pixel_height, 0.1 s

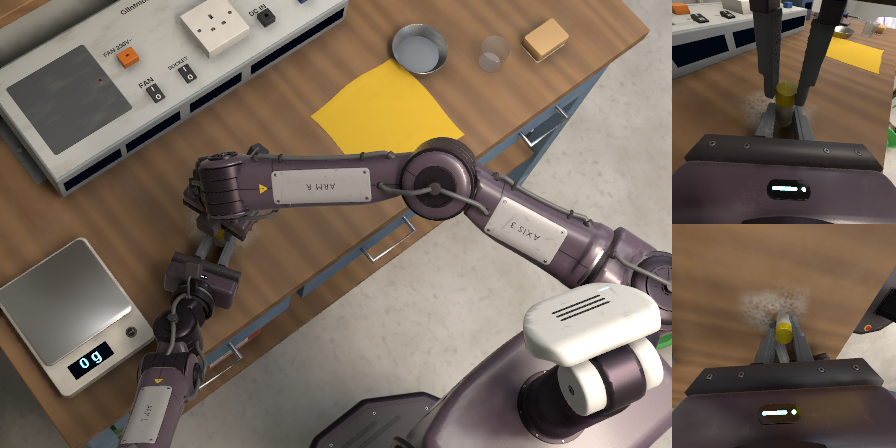R -32 1482 545, -1 100 0, 85 1 -53, 24. L -32 1524 543, 27 36 90, 96 1 -29, 23. Camera 1545, 10 93 35, 99 -10 0

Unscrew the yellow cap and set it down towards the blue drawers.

R220226063502448500476 L220237021500500499477
